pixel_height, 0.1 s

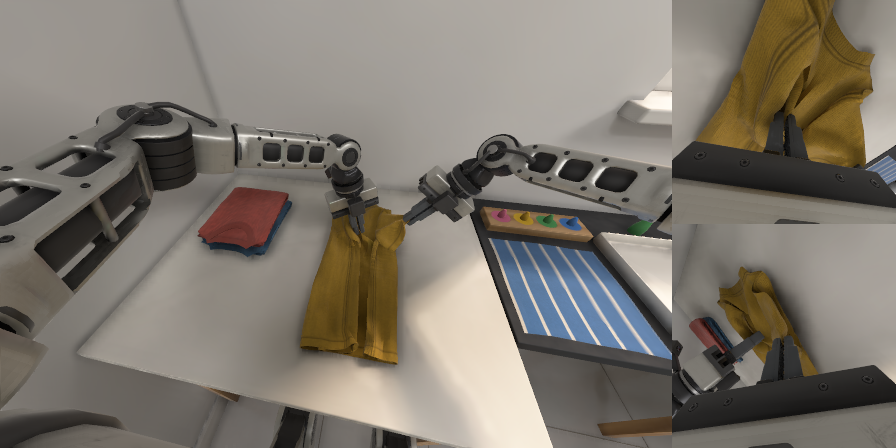R 176 364 389, -56 82 11, 76 56 -34, 3. L 57 411 401, 23 97 -4, 94 -21 27, 4. Base. Camera 438, 0 70 71, 100 0 0

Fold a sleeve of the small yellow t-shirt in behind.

R409217073500500500503 L359226032500500503501 B500500500
